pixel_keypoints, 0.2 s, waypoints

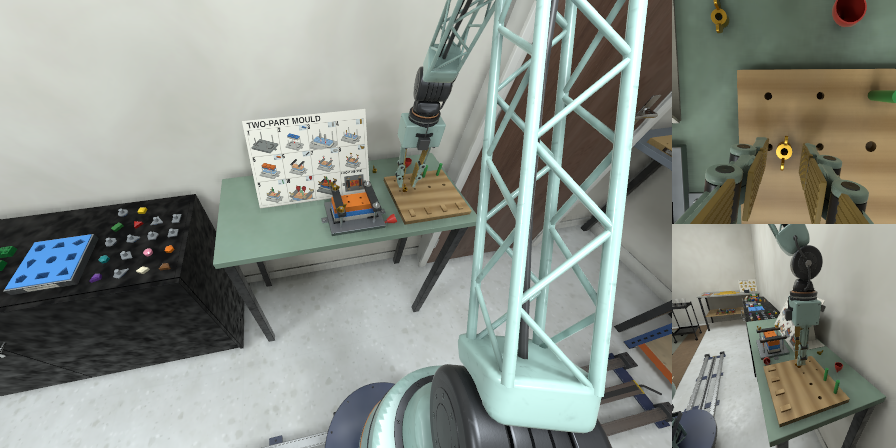R 263 -162 994, 0 65 76, 100 -4 3, 35. Camera 726, 0 -64 -76

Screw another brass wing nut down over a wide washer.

R576400517562440516574440515
